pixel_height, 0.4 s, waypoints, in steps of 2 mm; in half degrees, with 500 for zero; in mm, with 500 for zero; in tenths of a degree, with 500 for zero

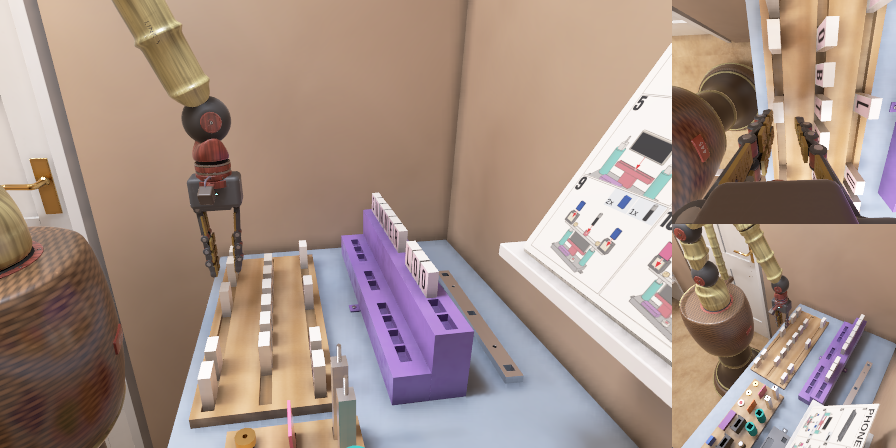R -227 376 731, 0 100 -1, 99 0 13, 31. Base. Camera 1303, -1 38 93, 100 2 0

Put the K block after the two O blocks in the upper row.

R224285435501500501500 B500500500
